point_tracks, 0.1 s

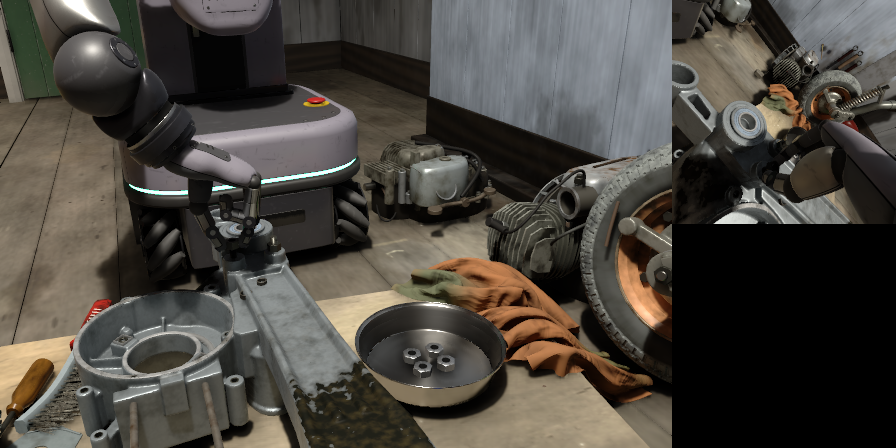R -107 16 608, 4 92 39, 95 -15 27, 3, tips 14 28 104, 13 50 105, 6 38 54, -8 35 48. Camera 465, -4 -92 -39
0: (217.9, 123.0, 0.562)
1: (219.8, 240.0, 0.605)
2: (242.6, 236.4, 0.611)
3: (0.014, 0.028, 0.104)
4: (0.013, 0.050, 0.105)
5: (0.006, 0.038, 0.054)
6: (-0.008, 0.035, 0.048)

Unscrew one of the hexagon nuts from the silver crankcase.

0: (217.0, 123.1, 0.562)
1: (220.8, 239.7, 0.606)
2: (240.2, 236.7, 0.611)
3: (0.013, 0.029, 0.104)
4: (0.013, 0.048, 0.105)
6: (-0.008, 0.035, 0.049)
